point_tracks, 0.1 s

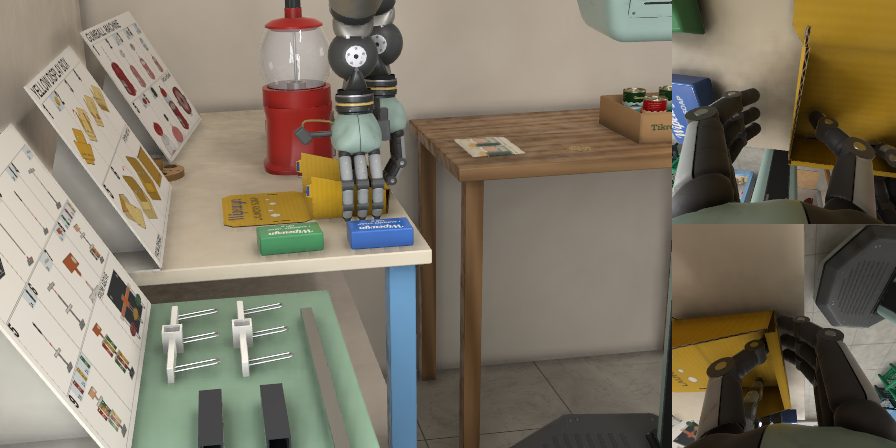R 72 -74 1631, 0 97 24, 100 -2 9, 4, tips 0 -19 144, 23 1 145, 0 2 145, -23 3 146. L 35 -31 1499, 4 97 23, -13 -22 97, 57, tips 0 39 145, 23 -36 146, 0 -36 147, -23 -36 146. Base. Camera 460, -3 -95 -31
0: (378.0, 110.3, 1.602)
1: (370.2, 180.0, 1.630)
2: (383.9, 179.8, 1.632)
3: (0.000, -0.019, 0.144)
4: (0.023, 0.001, 0.145)
5: (0.000, 0.002, 0.145)
6: (-0.023, 0.003, 0.146)
10: (354.6, 128.0, 1.472)
11: (353.9, 198.6, 1.536)
12: (361.1, 208.5, 1.462)
13: (0.000, 0.039, 0.145)
14: (0.023, -0.036, 0.146)
15: (0.000, -0.036, 0.147)
16: (-0.023, -0.036, 0.146)
base: (0.000, 0.000, 0.000)

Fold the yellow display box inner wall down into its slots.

0: (377.7, 110.9, 1.602)
1: (371.0, 180.6, 1.631)
2: (382.5, 180.4, 1.632)
3: (0.000, -0.010, 0.140)
4: (0.023, -0.004, 0.143)
5: (0.000, -0.003, 0.143)
6: (-0.023, -0.005, 0.142)
10: (358.3, 111.4, 1.462)
11: (357.1, 181.8, 1.532)
12: (364.8, 192.8, 1.455)
13: (0.000, 0.040, 0.146)
14: (0.023, -0.036, 0.147)
